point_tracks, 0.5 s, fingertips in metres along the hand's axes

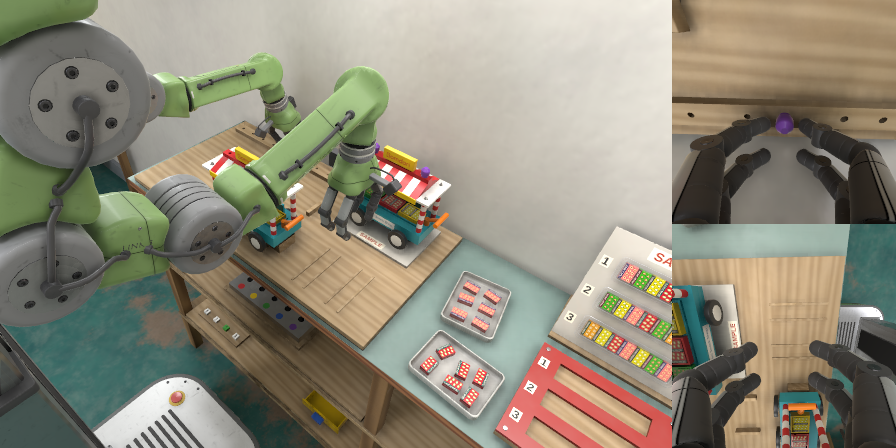R 27 -8 829, -5 72 69, -64 51 -57, 51, tips 19 -33 146, 18 33 147, -18 34 147, -18 -33 147. L -117 -219 1213, 19 51 84, -77 -46 45, 27, tips 18 22 146, 18 -22 147, -18 -22 146, -18 22 147. Base. Camera 732, 4 -72 -69
0: (354.1, 167.0, 0.745)
1: (360.7, 209.2, 0.849)
2: (337.2, 228.4, 0.808)
3 thumb: (0.019, -0.033, 0.146)
4 index: (0.018, 0.033, 0.147)
5 middle: (-0.018, 0.034, 0.147)
6 ring: (-0.018, -0.033, 0.147)
10: (279.8, 112.1, 1.112)
11: (286.3, 140.2, 1.224)
12: (298.8, 146.7, 1.203)
13 thumb: (0.018, 0.022, 0.146)
14 index: (0.018, -0.022, 0.147)
15 middle: (-0.018, -0.022, 0.146)
16 ring: (-0.018, 0.022, 0.147)
base: (0.000, 0.000, 0.000)

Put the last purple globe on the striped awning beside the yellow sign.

0: (354.1, 167.1, 0.745)
1: (360.6, 209.4, 0.848)
2: (337.3, 228.5, 0.808)
5 middle: (-0.018, 0.033, 0.147)
10: (279.7, 112.1, 1.112)
11: (288.1, 141.1, 1.220)
12: (297.0, 145.8, 1.205)
13 thumb: (0.018, 0.015, 0.146)
14 index: (0.018, -0.013, 0.147)
15 middle: (-0.018, -0.016, 0.146)
16 ring: (-0.018, 0.015, 0.147)
